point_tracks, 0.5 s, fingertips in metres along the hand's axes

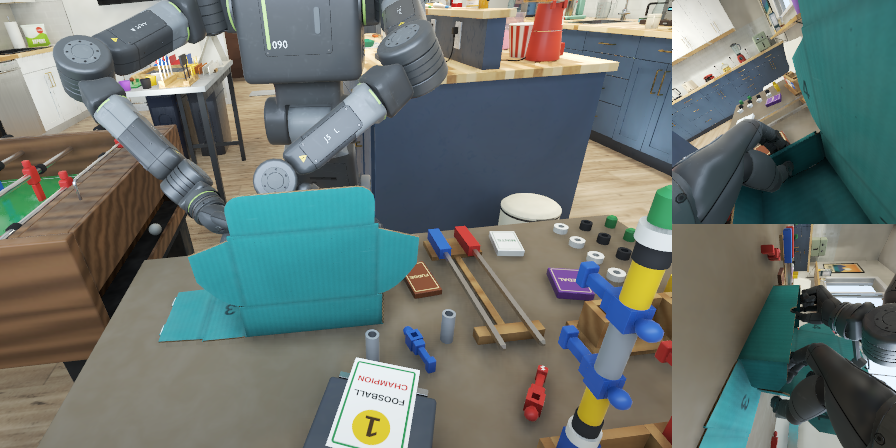R -154 95 663, 8 91 -40, 98 -14 -14, 26, tips 15 26 124, 24 67 125, 7 68 125, -10 40 66, -22 39 59. L 58 88 670, 28 92 26, -96 26 9, 3, tips 17 -42 122, 24 -61 125, 5 -60 124, -10 -43 56, -22 -42 51. Base. Camera 450, -5 -87 -48
0: (242.4, 214.7, 0.711)
1: (228.0, 282.5, 0.666)
2: (254.7, 279.0, 0.660)
3 thumb: (0.015, 0.026, 0.124)
4 index: (0.024, 0.067, 0.125)
5 middle: (0.007, 0.068, 0.125)
6 ring: (-0.010, 0.040, 0.066)
7 little: (-0.022, 0.039, 0.059)
10: (350.7, 208.7, 0.638)
11: (363.4, 277.7, 0.671)
12: (376.8, 274.2, 0.669)
13 thumb: (0.017, -0.042, 0.122)
14 index: (0.024, -0.061, 0.125)
15 middle: (0.005, -0.060, 0.124)
16 ring: (-0.010, -0.043, 0.056)
17 little: (-0.022, -0.042, 0.051)
base: (0.000, 0.000, 0.000)

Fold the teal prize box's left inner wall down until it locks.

0: (245.7, 227.6, 0.699)
1: (228.2, 294.3, 0.640)
2: (253.8, 291.6, 0.635)
3 thumb: (0.015, 0.030, 0.124)
4 index: (0.024, 0.066, 0.125)
5 middle: (0.007, 0.067, 0.125)
6 ring: (-0.010, 0.041, 0.066)
7 little: (-0.021, 0.039, 0.059)
10: (351.3, 210.7, 0.641)
11: (364.7, 279.2, 0.673)
12: (376.3, 276.2, 0.671)
13 thumb: (0.020, -0.069, 0.108)
14 index: (0.021, -0.045, 0.119)
15 middle: (0.005, -0.045, 0.117)
17 little: (-0.021, -0.041, 0.051)
